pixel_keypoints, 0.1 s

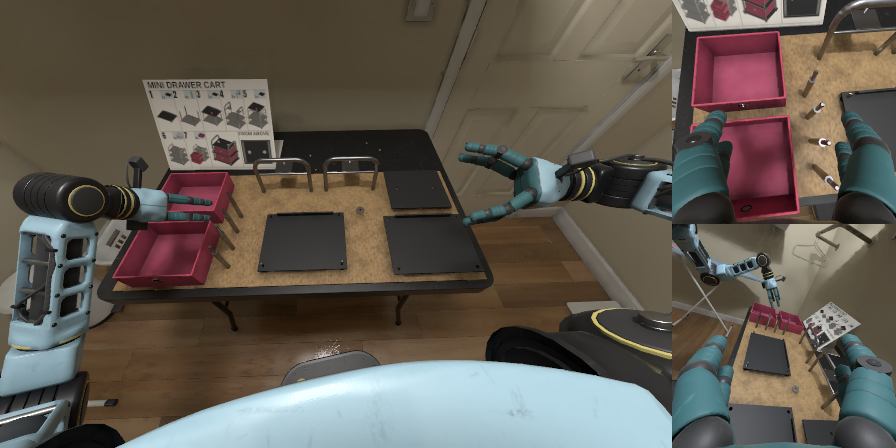R 248 -72 410, -98 -2 22, 8 -97 24, 112, tips 19 -66 131, 19 66 131, -19 66 131, -19 -66 131. L -378 -36 541, 4 1 100, 100 6 -4, 112, tips 19 66 131, 19 -66 131, -19 -66 131, -19 66 131. Base. Camera 601, 0 -58 -82

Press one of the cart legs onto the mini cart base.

R711438500636492500631392500 L297469500370478500318474500t500500500i500500500r500500500 B491452503
